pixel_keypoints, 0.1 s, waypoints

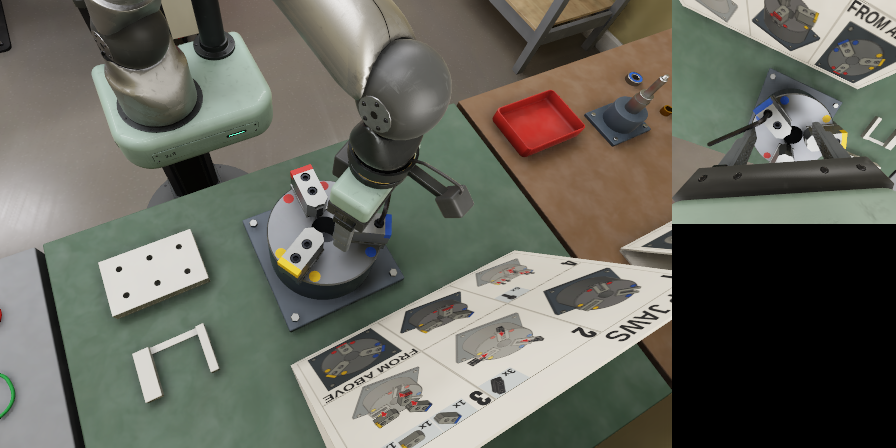R 33 -10 526, -9 44 89, -57 72 -41, 80. Base. Camera 618, 9 -44 -89

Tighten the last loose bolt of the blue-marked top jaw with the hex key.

R571427493567461496526547492 B500500500
